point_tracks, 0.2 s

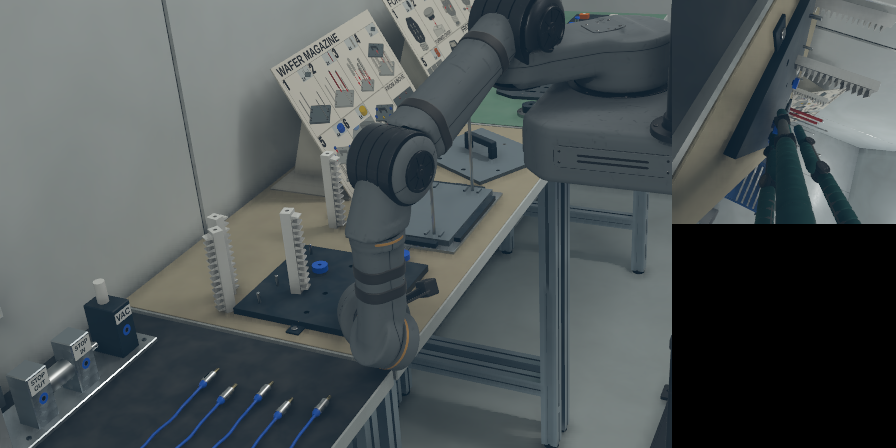R 41 107 1594, -7 -14 99, -92 -37 -12, 31. Base. Camera 841, -10 -89 -45
0: (368.9, 306.9, 1.475)
1: (375.5, 295.5, 1.597)
2: (346.2, 284.1, 1.591)
base: (0.000, 0.000, 0.000)

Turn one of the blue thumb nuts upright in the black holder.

0: (369.2, 308.2, 1.477)
1: (374.7, 296.7, 1.598)
2: (347.4, 286.0, 1.592)
